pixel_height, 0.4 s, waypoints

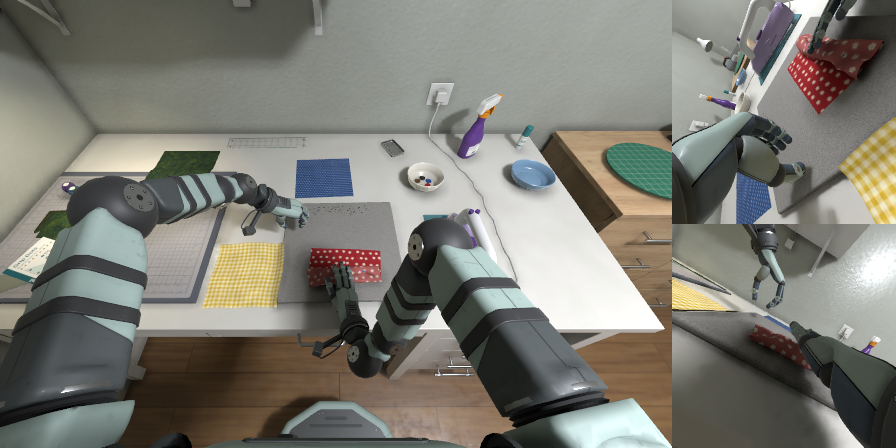R -8 699 297, -37 81 46, 10 -46 88, 25, tips 47 87 63, 23 120 81, 4 129 86, -15 122 82. L -121 629 486, -2 99 16, -99 0 -16, 30, tips 13 -18 104, 18 -60 105, 3 -61 105, -11 -62 102. Base. Head 0 52. Camera 817, 0 79 61, 100 0 0

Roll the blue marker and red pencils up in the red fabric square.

R332298112500500500499t500500500i500500500m500500500r500500500 L292224187499500500501t500500500i500500500m500500500r500500500 B500500500 E498500
